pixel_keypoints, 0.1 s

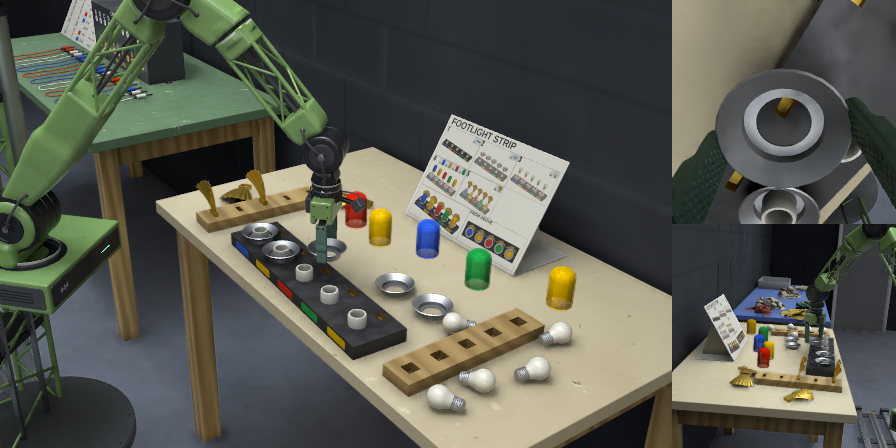R -20 56 1855, 0 89 45, -22 44 -87, 85. Base. Camera 959, 0 -90 -44

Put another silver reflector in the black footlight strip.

R472467486478525485467555488 B500500500
